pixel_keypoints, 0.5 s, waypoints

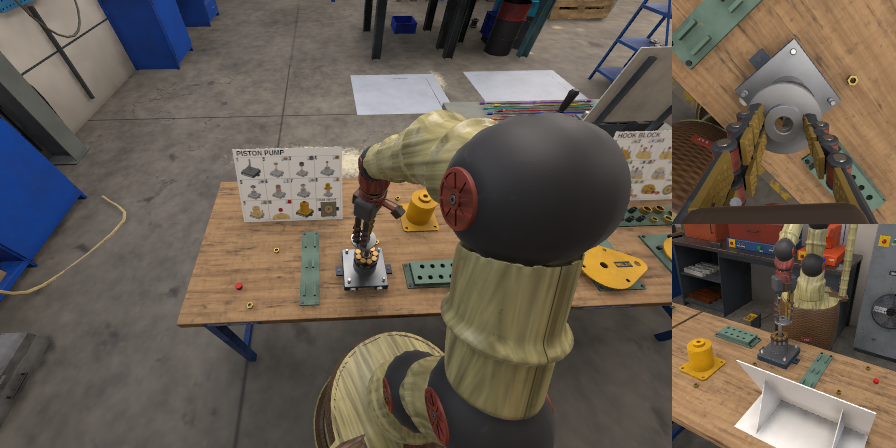R 88 33 813, -1 61 79, 57 -65 51, 39. Base. Camera 1734, 0 -61 -79

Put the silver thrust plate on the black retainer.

R537480510529526512536510505 B500500500
